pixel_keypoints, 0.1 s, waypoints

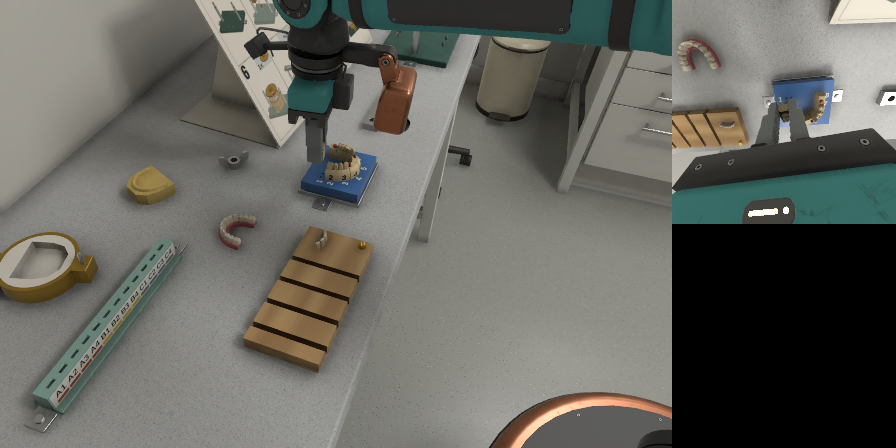R -27 -104 748, -3 72 70, 21 -68 71, 14. Camera 522, 3 -71 -70

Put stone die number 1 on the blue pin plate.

R480287529478408530484391524
